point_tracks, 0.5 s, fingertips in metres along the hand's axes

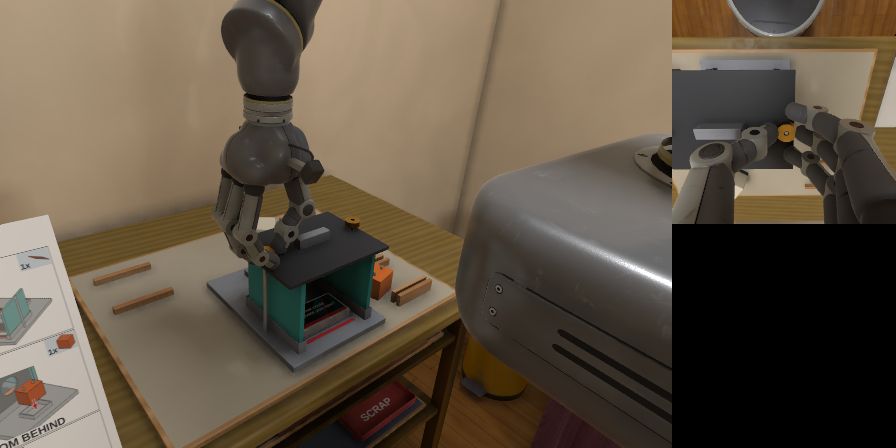R -96 28 653, -7 89 45, -79 23 -57, 19, tips 0 -19 175, 30 10 175, 0 23 179, -30 11 175. Base. Camera 504, 7 -89 -45
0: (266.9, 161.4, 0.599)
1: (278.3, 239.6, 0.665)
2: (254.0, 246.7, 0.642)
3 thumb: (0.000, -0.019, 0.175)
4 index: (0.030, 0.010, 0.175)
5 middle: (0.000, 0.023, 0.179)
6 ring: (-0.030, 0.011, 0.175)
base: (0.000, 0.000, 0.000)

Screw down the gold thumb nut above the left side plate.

0: (266.0, 161.9, 0.597)
1: (273.2, 246.3, 0.647)
2: (257.9, 241.3, 0.656)
3 thumb: (0.000, -0.016, 0.174)
4 index: (0.030, 0.016, 0.177)
5 middle: (0.000, 0.015, 0.177)
6 ring: (-0.030, 0.017, 0.177)
